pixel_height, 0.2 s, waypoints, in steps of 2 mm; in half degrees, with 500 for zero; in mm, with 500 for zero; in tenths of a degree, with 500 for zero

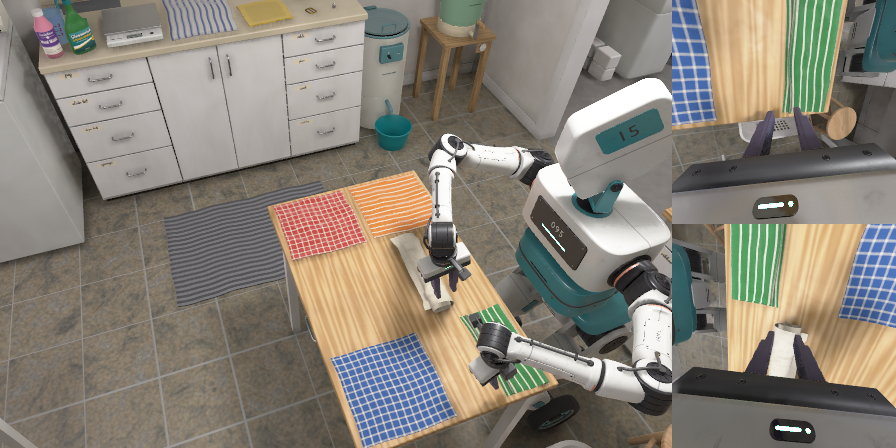R 309 1176 804, 20 98 7, -92 21 -33, 36. L 417 1196 556, 32 94 12, 81 -33 48, 36. Base. Camera 2077, 0 75 66, 100 -1 0

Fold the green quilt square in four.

R441290451500501498500 L499369440494487502500 B499500500
